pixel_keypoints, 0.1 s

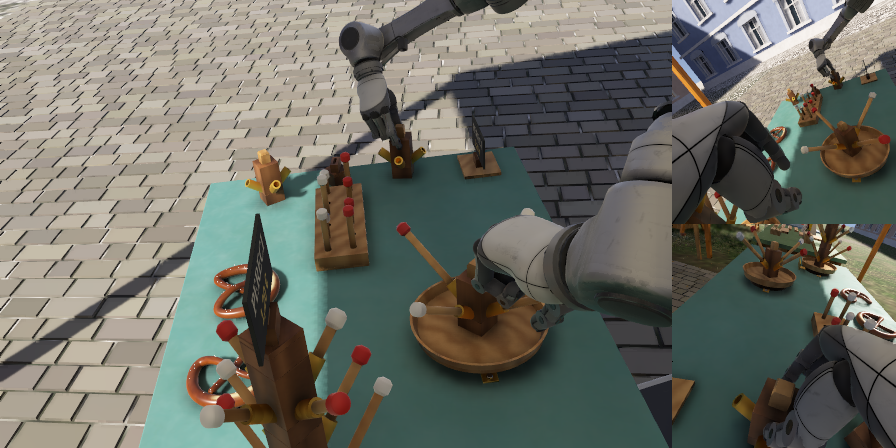R 138 -188 1505, 47 78 41, -23 56 -80, 25, tips 14 20 134, 17 75 136, 7 48 77, -11 44 69. L 185 77 666, 13 63 77, 53 61 -59, 12, tips 15 -31 134, 16 -71 136, 7 -47 80, -11 -44 71. Base. Camera 772, -13 -83 -54

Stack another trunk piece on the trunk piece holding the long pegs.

R537300499563365496561375503t502523495i502479494m500500497r500500497 L700501500701636498675598502t500500500i500500500m500500500r500500500 B500500500
